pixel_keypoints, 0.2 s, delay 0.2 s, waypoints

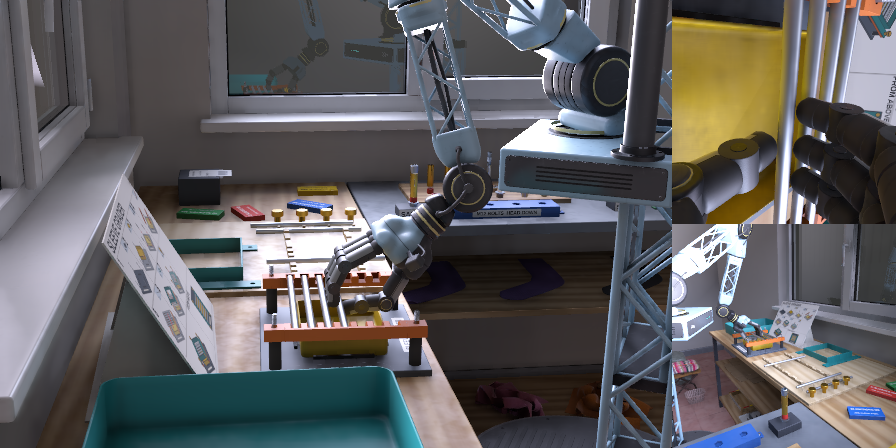R 14 124 1539, -73 67 13, -67 -69 -26, 12, tips 0 -17 175, 30 17 178, 0 17 178, -30 17 178. Base. Camera 627, 0 -96 -28

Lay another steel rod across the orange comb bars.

R559537500514618501500596500t500498500i500501500m500501500r500501500 B500500500
